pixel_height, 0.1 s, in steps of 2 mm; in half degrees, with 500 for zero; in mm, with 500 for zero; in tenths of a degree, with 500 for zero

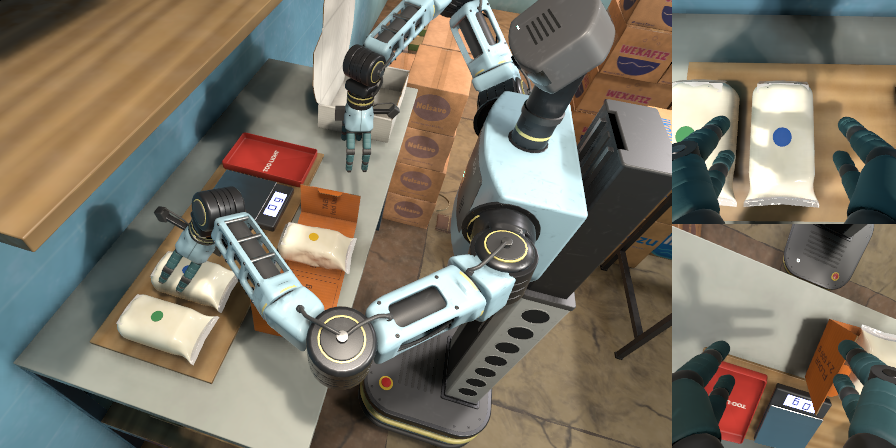R 81 639 782, 0 100 0, 8 0 -100, 99, tips 19 -58 131, 19 58 131, -19 58 131, -19 -58 131. L -266 700 485, -46 88 13, 28 0 96, 99, tips 19 57 131, 19 -57 131, -19 -58 131, -19 58 131. Base. Camera 1636, 4 76 65, 100 -6 0

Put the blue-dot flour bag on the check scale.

R353150498500500500501t500500500i500500500m500500500r500500500 L190267453500500500499t500500500i500500500m500501500r500499500 B500500500
